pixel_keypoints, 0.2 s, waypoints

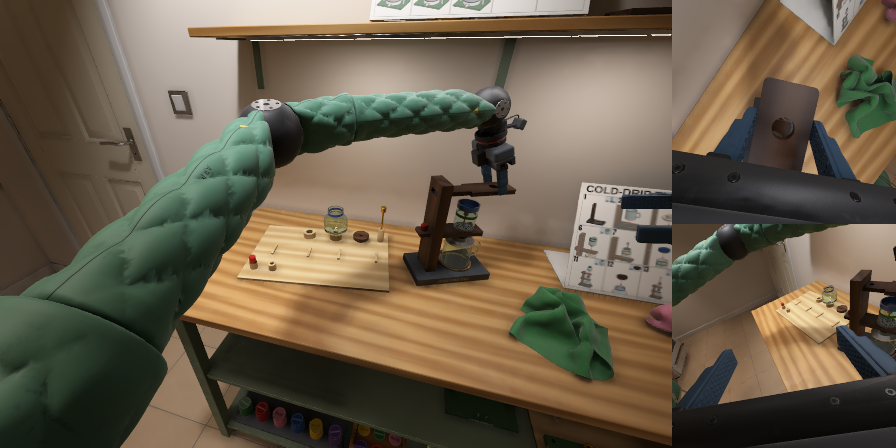R 405 -10 389, -80 -3 60, 56 -37 74, 110. L 421 -104 777, 35 78 52, 11 51 -85, 58. Camera 595, -1 -86 -52

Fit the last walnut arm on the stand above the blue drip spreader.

R905488500813516500793464500 L652378500662448505649433494
